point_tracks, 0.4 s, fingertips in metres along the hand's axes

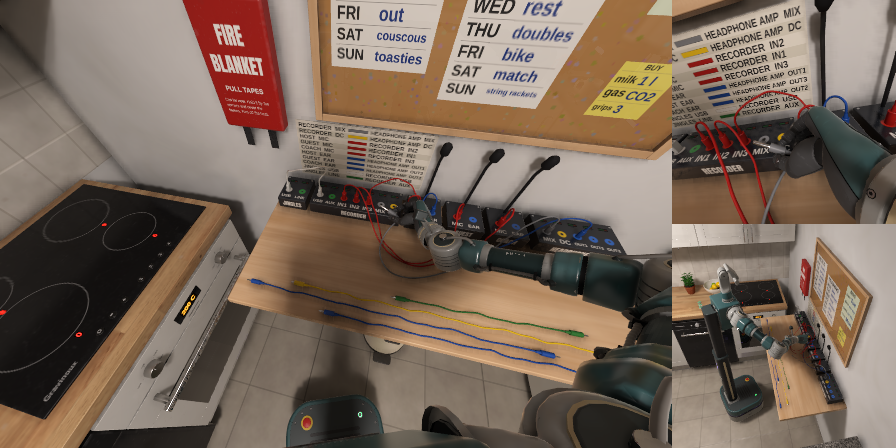R 176 -33 738, -61 -1 79, 52 -77 38, 3, tips 14 32 124, 16 57 126, 7 43 69, -10 41 62, -20 40 56. Base. Head -7 52. Camera 1537, 0 -62 -78
0: (429.8, 211.3, 0.643)
1: (391.7, 215.1, 0.733)
2: (395.0, 209.3, 0.742)
3 thumb: (0.014, 0.032, 0.124)
4 index: (0.016, 0.057, 0.126)
5 middle: (0.007, 0.043, 0.069)
6 ring: (-0.010, 0.041, 0.062)
7 little: (-0.020, 0.040, 0.056)
base: (0.000, 0.000, 0.000)
head: (-0.121, 0.900)

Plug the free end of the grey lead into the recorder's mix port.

0: (431.0, 216.7, 0.653)
1: (391.6, 216.9, 0.738)
2: (394.4, 211.9, 0.746)
3 thumb: (0.015, 0.035, 0.123)
4 index: (0.016, 0.054, 0.125)
5 middle: (0.007, 0.043, 0.070)
6 ring: (-0.010, 0.042, 0.062)
7 little: (-0.021, 0.040, 0.055)
